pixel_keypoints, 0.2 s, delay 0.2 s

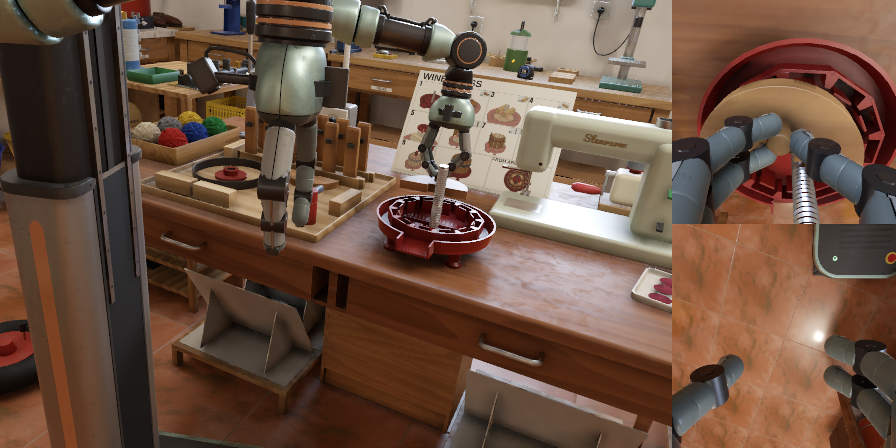R -47 -3 468, -9 94 32, 7 -31 95, 54, tips 0 -36 145, 12 35 146, -12 35 146. L 214 -110 1100, -14 95 29, 89 25 -38, 5, tips 0 12 144, 12 -10 146, -12 -12 147. Base. Camera 470, 8 -91 -41

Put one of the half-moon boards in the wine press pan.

R453283500436516495451474504t500500500i500500500m500500500 L624340488616430490607427488t500483491i500511495m500517493 B500500500
